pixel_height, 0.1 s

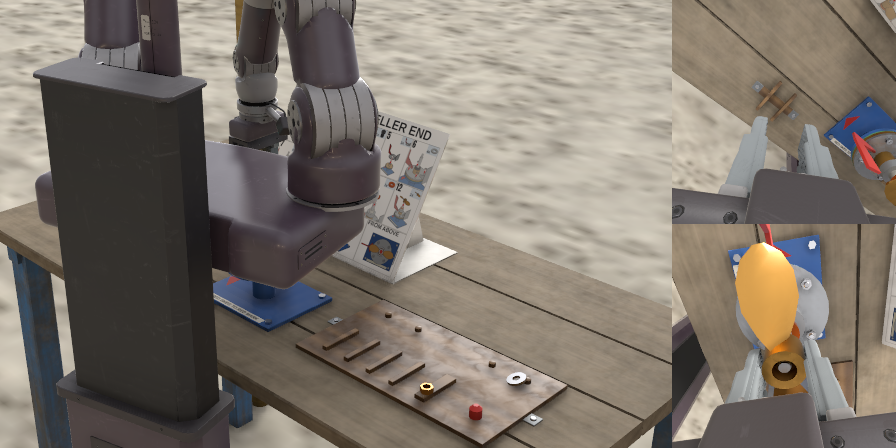R -134 721 1735, 0 100 1, 69 -1 73, 36. L -359 638 1954, 0 100 0, 97 0 -25, 30. Base. Camera 945, 0 42 91, 100 0 0

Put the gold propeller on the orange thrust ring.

R260186215500500500466 L148097307 B500500500
